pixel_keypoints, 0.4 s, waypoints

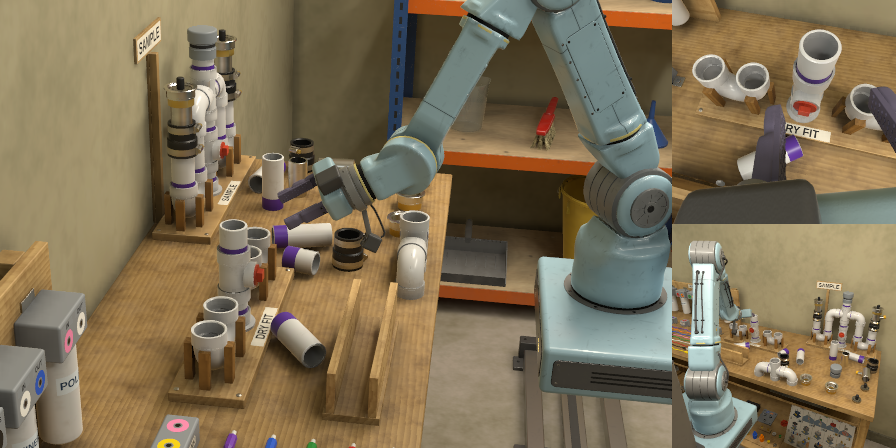R -63 -7 1647, -89 45 12, -18 -58 79, 58. Base. Camera 903, 3 -91 -42

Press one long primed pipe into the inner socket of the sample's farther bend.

R506378571451465580449435579 B500500500
